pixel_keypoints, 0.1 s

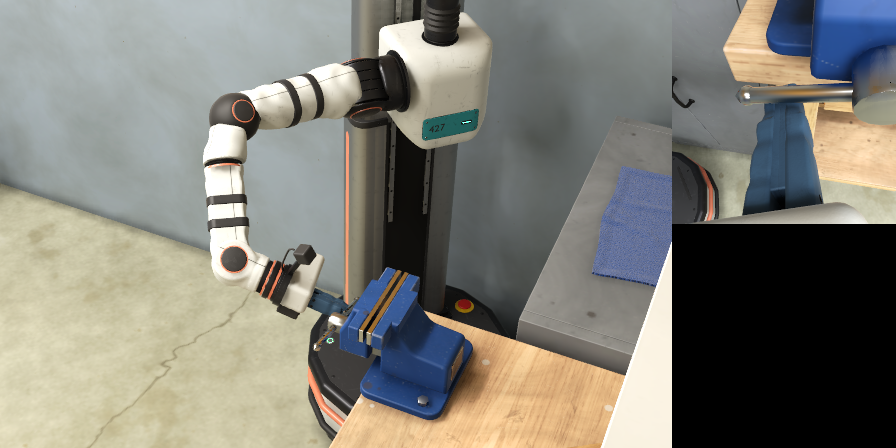R 27 146 1635, 91 40 4, -16 45 -88, 0. Camera 2049, 0 -77 -64

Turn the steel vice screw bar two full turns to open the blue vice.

R446561487518596486516608484
